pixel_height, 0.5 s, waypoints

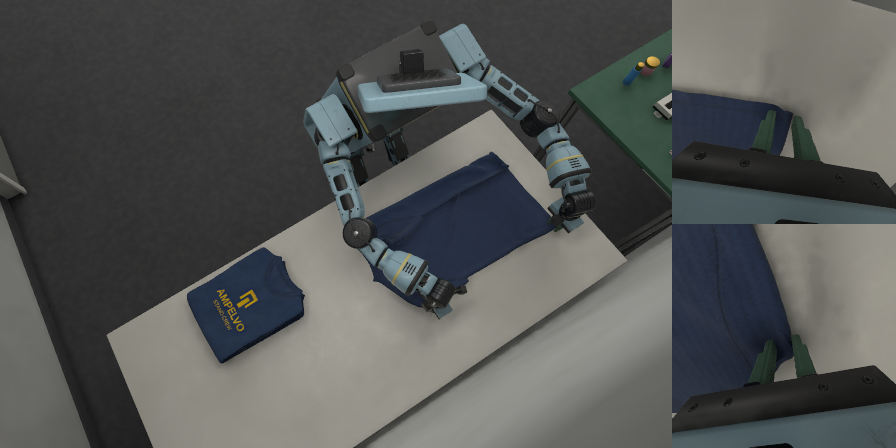R 245 1608 306, 1 100 0, 51 0 -86, 23. L 705 1609 595, -1 100 0, 51 0 -86, 24. Base. Camera 1623, -5 93 36, 100 5 0

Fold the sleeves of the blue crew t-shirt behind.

R429303013500500500483 L551222011500500500482 B500500500
